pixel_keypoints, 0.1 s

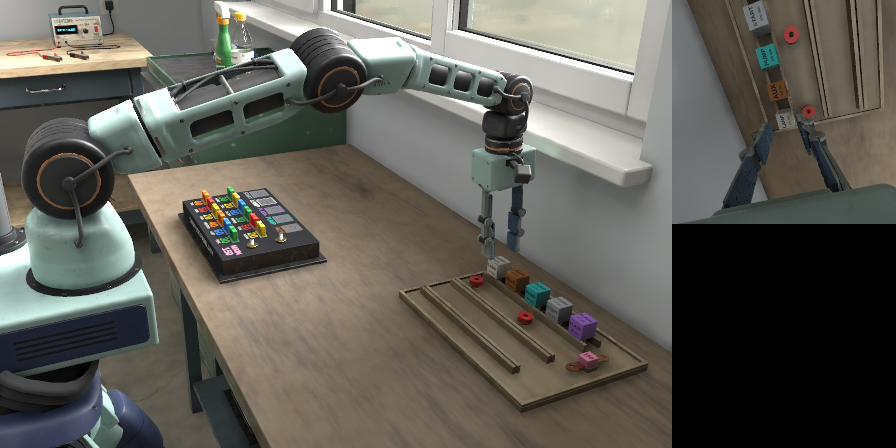R 302 35 1271, 8 90 43, -91 24 -35, 43. Base. Camera 645, 0 -91 -41

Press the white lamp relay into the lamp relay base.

R664436501677520501649533501 B500500500
